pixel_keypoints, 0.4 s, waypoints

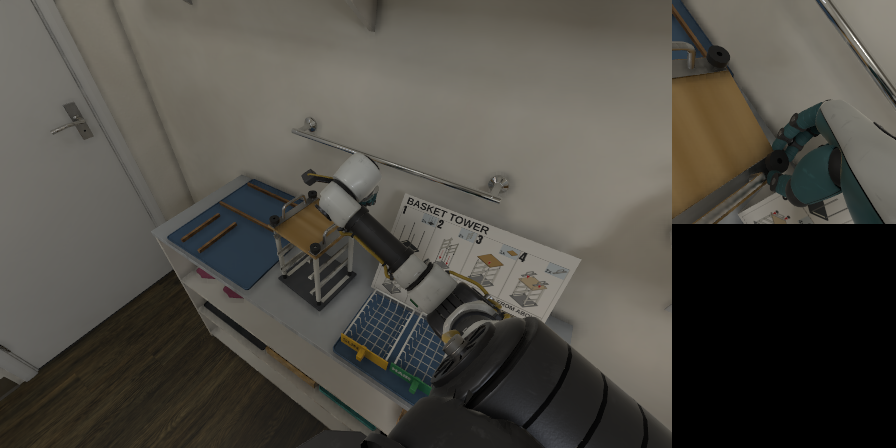R 45 -21 801, 0 73 69, 16 -68 72, 18, tips 15 30 124, 24 65 125, 6 62 125, -10 43 56, -22 42 51. Base. Head -43 43. Camera 786, 0 -73 -68

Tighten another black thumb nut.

R518428501521493500511479501t500497500i500503500m500504500r500500500l500500500 B500500500 E501499
